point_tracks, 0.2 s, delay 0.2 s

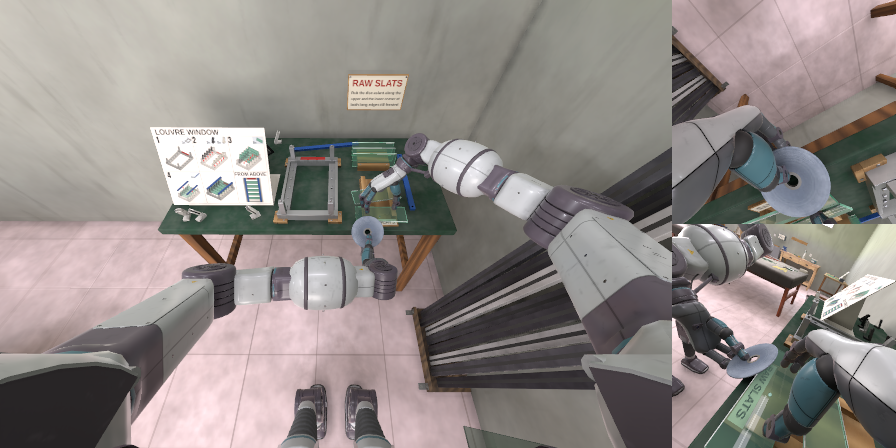R 174 -69 886, 0 74 68, -99 7 -8, 89, tips 24 1 153, 34 111 155, 10 110 152. L 121 67 867, 1 -76 65, -9 -64 -76, 2, tips 14 -43 153, 34 -68 154, 8 -64 154. Base. Head 0 54. Camera 727, 0 -58 -81
0: (383.5, 179.3, 0.804)
1: (392.4, 204.8, 0.890)
2: (365.4, 206.5, 0.881)
3: (0.024, 0.001, 0.153)
4: (0.034, 0.111, 0.155)
5: (0.010, 0.110, 0.152)
10: (369.2, 268.0, 0.789)
11: (366.4, 238.7, 0.859)
12: (366.3, 242.0, 0.875)
13: (0.014, -0.043, 0.153)
14: (0.034, -0.068, 0.154)
15: (0.008, -0.064, 0.154)
base: (0.000, 0.000, 0.000)
head: (0.002, 0.951)

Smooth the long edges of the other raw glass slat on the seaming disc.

0: (383.5, 184.8, 0.825)
1: (391.5, 209.7, 0.909)
2: (366.1, 211.3, 0.899)
3: (0.021, 0.005, 0.153)
5: (0.009, 0.111, 0.155)
10: (378.1, 269.8, 0.794)
11: (374.1, 240.7, 0.865)
12: (373.9, 243.8, 0.880)
13: (0.023, -0.075, 0.141)
14: (0.031, -0.054, 0.149)
15: (0.007, -0.053, 0.147)
